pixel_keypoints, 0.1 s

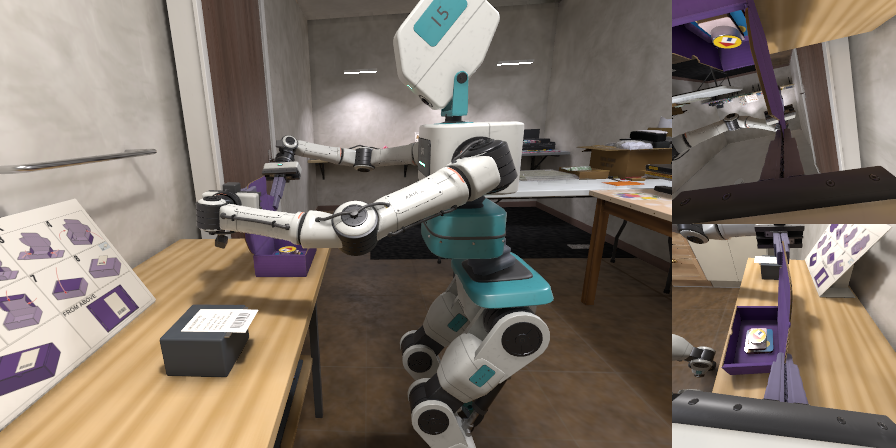R -209 -64 1198, -12 87 -47, -96 1 27, 2. L -236 -91 985, 8 -27 96, -100 -4 7, 2. Base. Camera 1206, -4 -96 -27

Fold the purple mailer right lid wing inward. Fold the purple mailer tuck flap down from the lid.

R444427500439470501435471499 L403465499416449498420453500 B500500500
